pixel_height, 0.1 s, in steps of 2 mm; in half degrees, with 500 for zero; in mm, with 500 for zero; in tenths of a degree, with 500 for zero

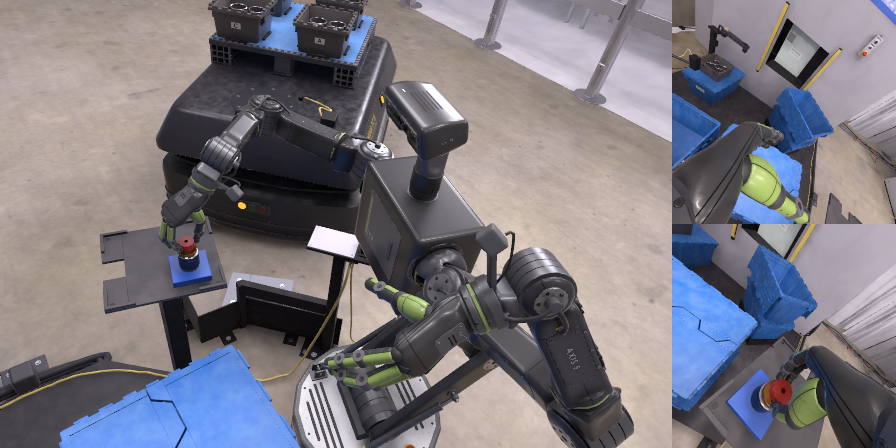R -261 815 804, 1 100 0, -80 1 -60, 29, tips 15 24 124, 24 68 125, 6 69 126, -10 43 56, -22 42 51. L 75 500 371, -76 43 48, 39 -28 87, 96, tips 15 12 123, 21 -106 124, 4 -106 125, -13 -107 122, -28 -104 102. Base. Camera 1840, 7 67 74, 99 -10 0

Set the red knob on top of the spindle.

R186241513500500500485t502511498i500496499m500493498r500500500l501499501 L354323670500500500500 B500500500
